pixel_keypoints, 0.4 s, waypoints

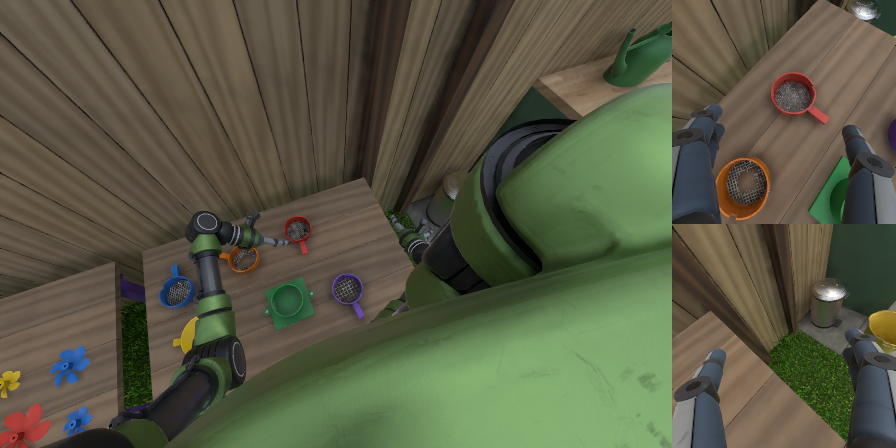R 284 3 959, 25 -42 87, 92 38 -8, 126, tips 0 -75 146, 12 74 147, -12 74 147. L -234 25 885, 30 -11 95, 82 53 -20, 126, tips 0 75 145, 12 -74 147, -12 -74 147. Base. Camera 987, 0 -44 -90

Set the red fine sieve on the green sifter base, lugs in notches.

R574522500556489500592511500 L435507551464508564425498538
